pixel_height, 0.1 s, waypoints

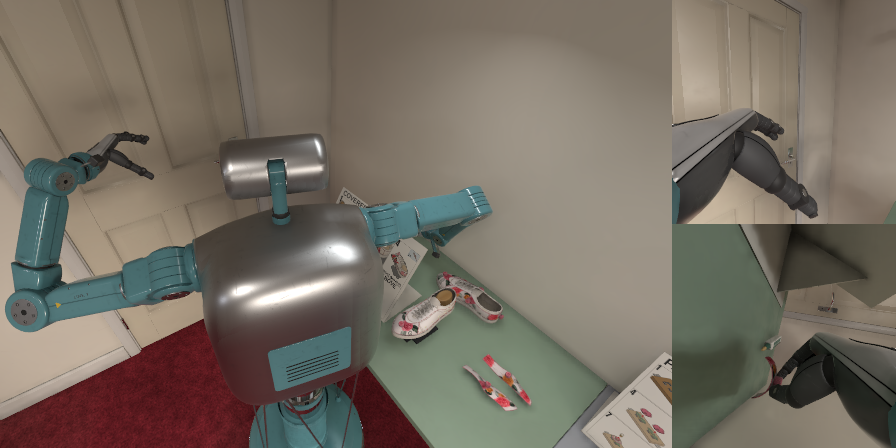R 324 965 1100, 14 59 79, -97 -7 23, 4, tips 15 34 124, 15 62 125, 7 44 68. L -482 475 805, 62 59 53, 33 41 -85, 96, tips 15 12 123, 21 -106 124, 4 -106 125. Base. Camera 1038, 1 65 76, 100 -2 0

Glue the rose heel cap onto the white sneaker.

R413230085487522506496t500504499i500496499m500500501 L145156562500500500500 B500500500
